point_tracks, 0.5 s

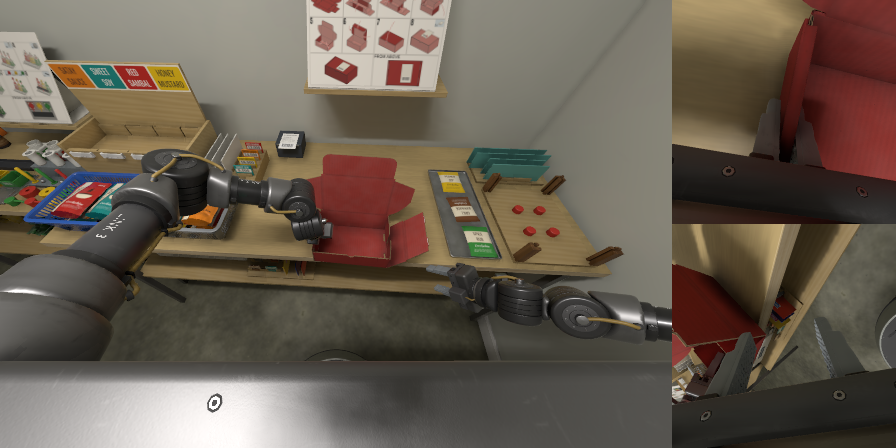R 289 158 649, -42 -1 91, 43 88 21, 58. L -61 30 775, 5 13 99, 99 8 -6, 9. Base. Head 0 54. Camera 1532, 0 -59 -81
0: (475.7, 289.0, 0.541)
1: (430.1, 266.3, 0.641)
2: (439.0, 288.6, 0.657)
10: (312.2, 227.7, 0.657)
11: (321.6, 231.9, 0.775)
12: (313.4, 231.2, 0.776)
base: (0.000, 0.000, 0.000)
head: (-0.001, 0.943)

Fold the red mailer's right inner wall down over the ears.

0: (466.8, 275.7, 0.564)
1: (422.5, 255.3, 0.658)
2: (431.1, 276.1, 0.680)
10: (312.2, 227.6, 0.659)
11: (320.3, 232.1, 0.777)
12: (314.6, 231.6, 0.778)
